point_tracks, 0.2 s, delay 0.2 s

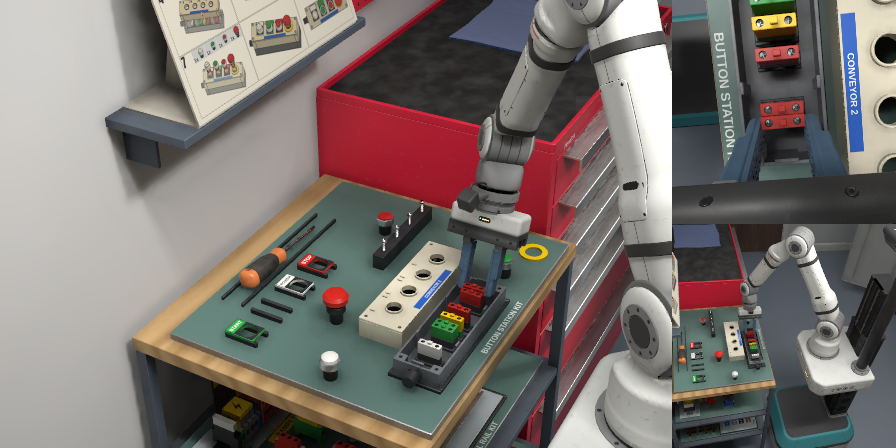R 214 91 1590, -15 95 27, -85 -26 45, 33. Base. Camera 1799, -3 -84 -54
0: (491.4, 207.3, 1.558)
1: (492.2, 288.0, 1.579)
2: (460.5, 277.9, 1.602)
base: (0.000, 0.000, 0.000)

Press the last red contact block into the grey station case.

0: (490.8, 216.9, 1.567)
1: (481.7, 293.8, 1.595)
2: (469.8, 289.9, 1.604)
